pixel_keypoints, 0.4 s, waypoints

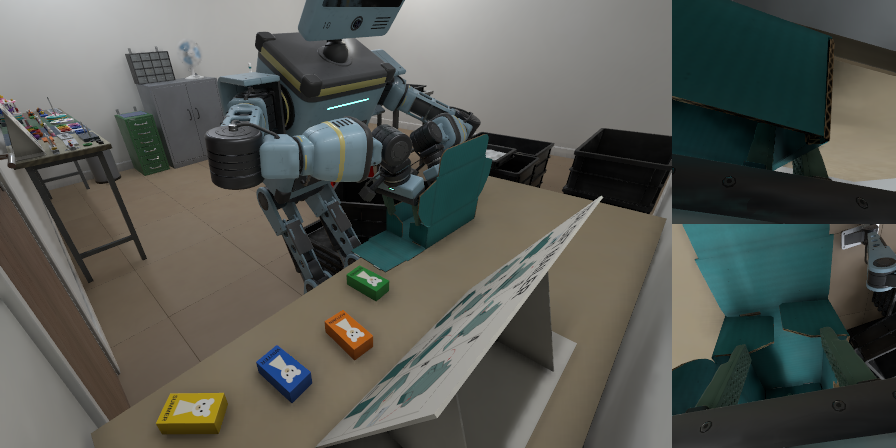R 172 -24 827, 29 68 68, -70 -33 63, 71. L 351 -64 956, 43 90 -1, 73 -34 59, 16. Base. Camera 478, -5 -86 -50

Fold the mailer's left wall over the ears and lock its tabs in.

R559433504584497501552478506 L602413502622466502618470512 B500500500
